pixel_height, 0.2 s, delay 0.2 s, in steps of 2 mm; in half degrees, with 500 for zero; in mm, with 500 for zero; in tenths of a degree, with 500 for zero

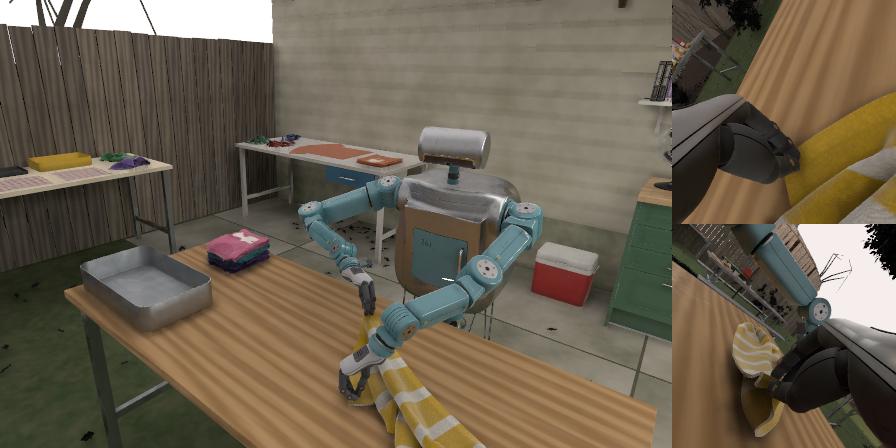R 107 663 1090, 17 85 -50, 27 -53 -80, 1, tips 17 42 122, 20 58 125, 4 58 125. L 64 752 860, 5 100 1, 98 -5 20, 0, tips 15 -42 124, 21 -52 126, 4 -52 124. Base. Camera 1576, 1 34 94, 100 -2 0

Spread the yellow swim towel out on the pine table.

R367310457500500500499t500508497i500491497m500497499 L355387417501489497500t500501499i500500499m500499500 B500500500
